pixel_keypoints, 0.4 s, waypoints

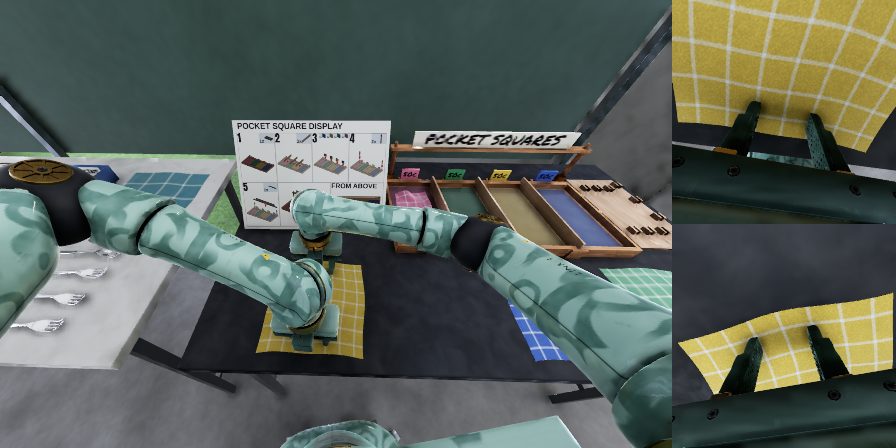R -42 114 581, 1 67 74, 100 4 -5, 50. L -51 235 468, 0 68 73, 100 6 -6, 50. Base. Head -8 47. Camera 1315, 0 -68 -73

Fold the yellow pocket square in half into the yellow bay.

R479522505471564505495567505 L469635504490671503460667502 B500500500 E500500
